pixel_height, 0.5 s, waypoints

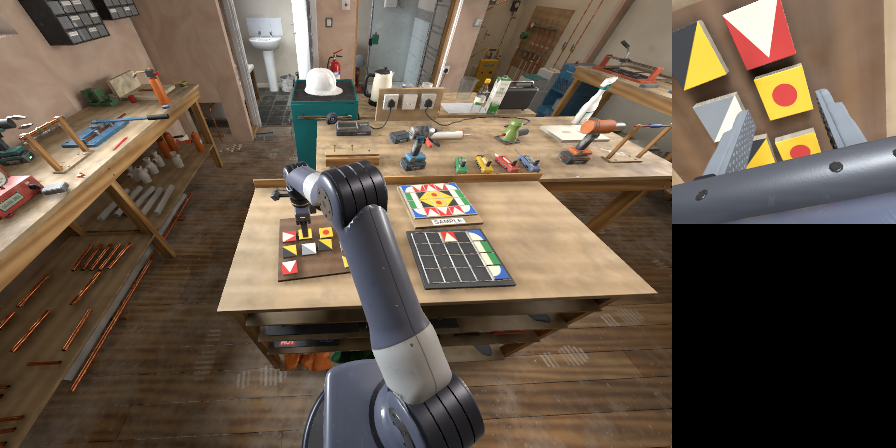R -111 615 568, 0 100 1, -15 -1 99, 58. Base. Camera 674, 0 72 69, 100 0 0

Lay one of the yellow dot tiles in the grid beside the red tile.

R304227052500499500500 B500500500
